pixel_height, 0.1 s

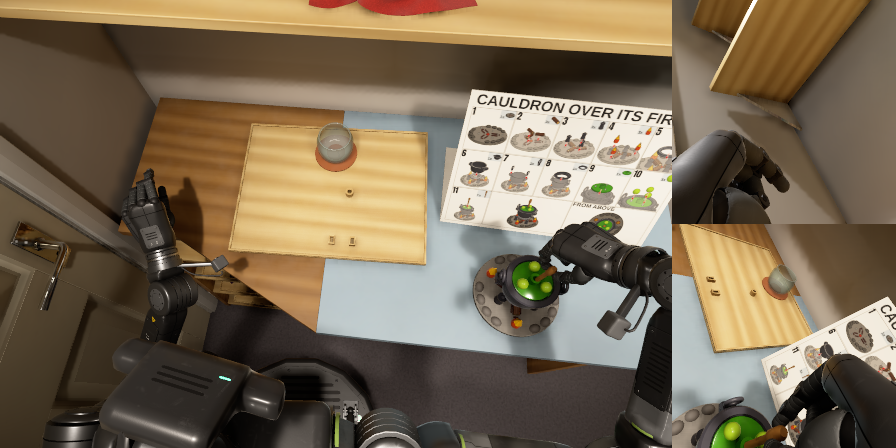R 330 729 208, 0 100 0, -60 0 80, 2, tips 16 33 124, 17 56 125, 7 45 63, -10 42 56, -22 42 51. L -387 773 405, -25 24 94, 9 97 -23, 22, tips 15 -21 124, 15 -72 125, 7 -43 74, -10 -40 66, -22 -39 60. Base. Camera 927, -4 93 37, 100 4 0

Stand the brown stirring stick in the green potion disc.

R552269197499500500498t501509497i501490497m500500500r500500500l500500500 L155182154500500500501t500499500i500500500m500500500r500500499l501500499 B500500500
